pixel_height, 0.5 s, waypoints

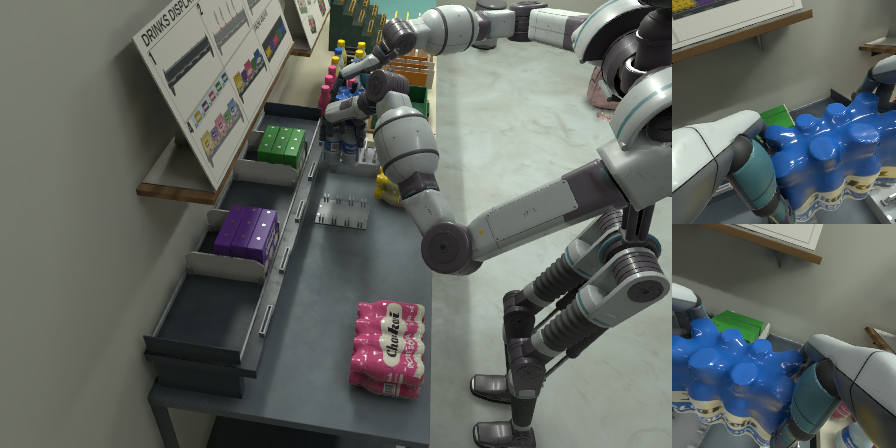R 88 825 1475, -5 96 -26, -98 0 21, 64, tips 11 -1 153, 19 112 154, 8 56 79. L 57 828 1302, 4 96 26, 99 -1 -13, 63, tips 8 -2 153, 19 -114 156, 8 -56 78. Base. Camera 1089, 3 67 74, 100 -5 0

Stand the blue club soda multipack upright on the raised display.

R346091274498493501485t511539501i507459496m500499501 L340115271501501502485t514463500i505533501m500500500 B500500500
